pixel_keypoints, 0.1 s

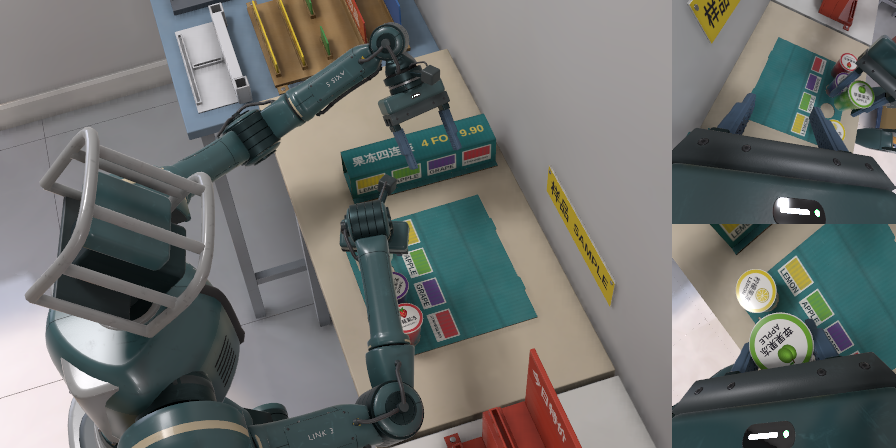R 77 43 1851, 13 22 97, 99 4 -14, 57. L 171 -125 1853, 38 91 16, -89 41 -20, 76. Base. Camera 1594, -10 -59 -80

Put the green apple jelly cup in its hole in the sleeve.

R536528519522547518562548519 L571298500 B500500500
